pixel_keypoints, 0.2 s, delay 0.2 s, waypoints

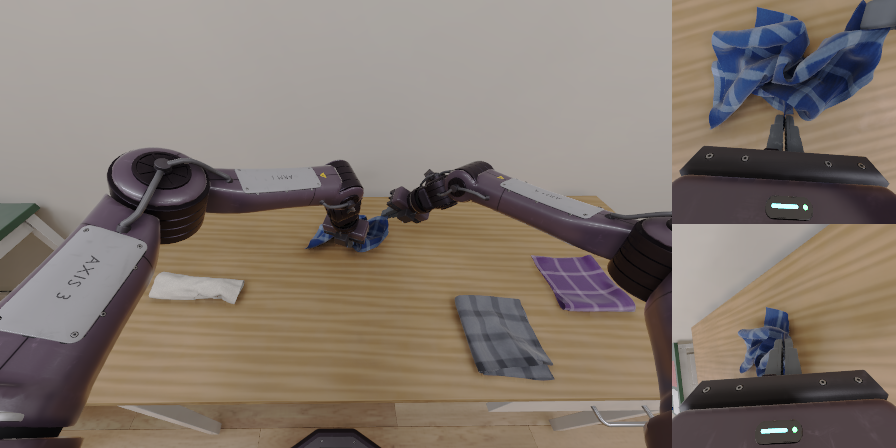R 154 -30 765, -46 21 86, 83 46 33, 2. L 36 55 735, 11 48 87, 93 26 -25, 3. Base. Head 0 45. Camera 1443, 0 -70 -71

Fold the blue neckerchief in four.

R571448414544467442554474437 L505486373514528383503522389 B500501500 E500500
